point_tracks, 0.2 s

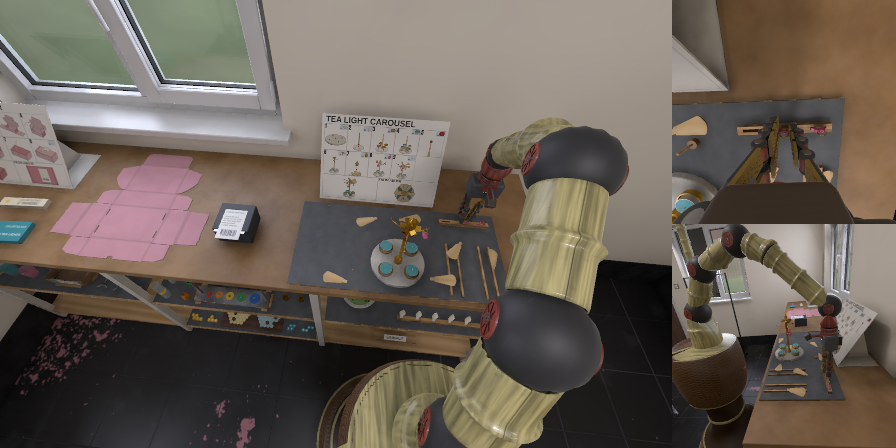R 444 -28 1005, 0 57 82, 99 8 -6, 15. Base. Camera 865, 0 -57 -82
0: (479.5, 191.7, 0.906)
1: (460.1, 214.3, 1.006)
2: (470.7, 215.1, 1.004)
base: (0.000, 0.000, 0.000)

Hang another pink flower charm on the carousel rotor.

0: (479.6, 191.4, 0.906)
1: (462.4, 214.3, 1.005)
2: (468.5, 214.8, 1.004)
